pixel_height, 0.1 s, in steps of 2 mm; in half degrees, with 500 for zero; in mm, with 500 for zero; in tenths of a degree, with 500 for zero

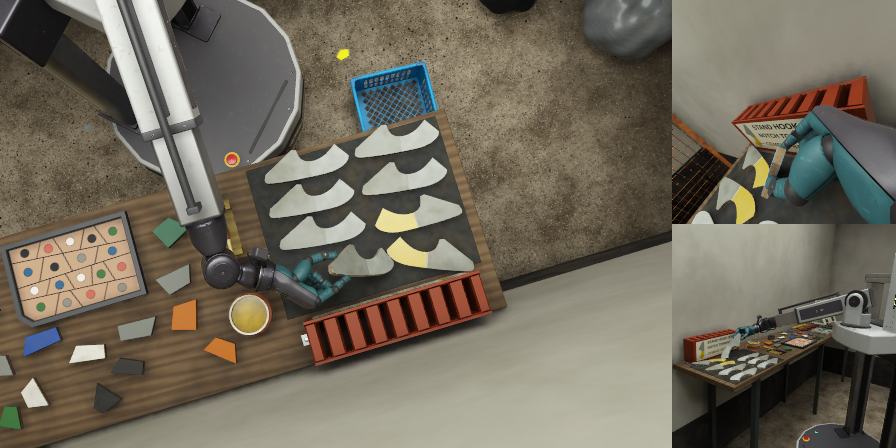R 3 1226 17, 81 38 45, 47 3 -88, 18, tips 13 16 122, 15 66 123, 7 33 70, -8 29 64, -17 31 57. Base. Camera 2144, 0 100 9, 100 0 0

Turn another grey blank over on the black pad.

R332274452492500516485t503515497i502487497m500500500r500499500l501500501 B500500500
